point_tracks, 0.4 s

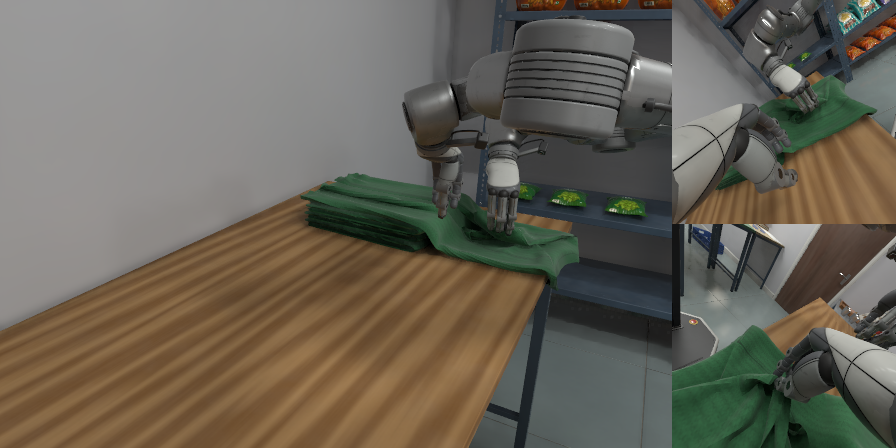R 370 6 1136, -1 95 33, -28 31 -91, 0, tips 18 48 133, 26 61 136, 6 55 134, -11 53 132. L 211 -35 986, 3 91 42, -40 39 -83, 35, tips 14 -25 134, 25 -76 136, 7 -76 136, -11 -77 131. Base. Camera 475, 0 -93 -36
0: (509.3, 172.8, 1.097)
1: (502.8, 224.5, 1.146)
2: (502.9, 227.4, 1.127)
3: (0.018, 0.048, 0.133)
4: (0.026, 0.061, 0.136)
5: (0.006, 0.055, 0.134)
6: (-0.011, 0.053, 0.132)
10: (449.6, 143.6, 0.936)
11: (442.2, 209.9, 0.963)
12: (448.6, 199.4, 1.009)
13: (0.014, -0.025, 0.134)
14: (0.025, -0.076, 0.136)
15: (0.007, -0.076, 0.136)
16: (-0.011, -0.077, 0.131)
base: (0.000, 0.000, 0.000)

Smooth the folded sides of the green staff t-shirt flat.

0: (507.8, 181.2, 1.101)
1: (501.2, 232.4, 1.149)
2: (501.3, 235.4, 1.131)
3: (0.019, 0.059, 0.128)
4: (0.023, 0.050, 0.132)
5: (0.006, 0.055, 0.133)
10: (449.6, 143.5, 0.936)
11: (442.2, 209.9, 0.963)
12: (448.6, 199.4, 1.009)
13: (0.015, -0.026, 0.134)
15: (0.007, -0.077, 0.136)
